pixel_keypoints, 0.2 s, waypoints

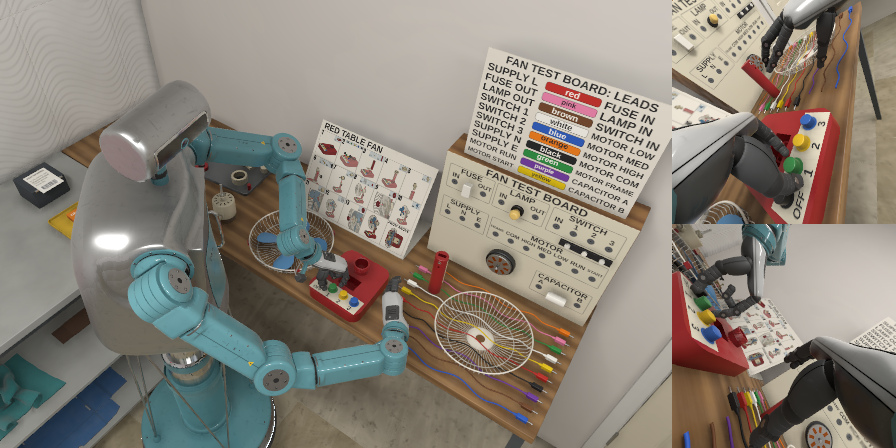R 163 213 1466, 29 4 96, -9 -99 7, 96, tips 15 -12 123, 21 106 124, 4 106 125. L -8 174 1551, -2 70 71, -97 16 -19, 19, tips 15 -23 125, 15 -70 126, 6 -43 74. Base. Camera 1281, 2 -70 -71

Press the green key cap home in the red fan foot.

R551623500t500500500i500500500 L497549501490591501503588501t500500500i500500500m500500500
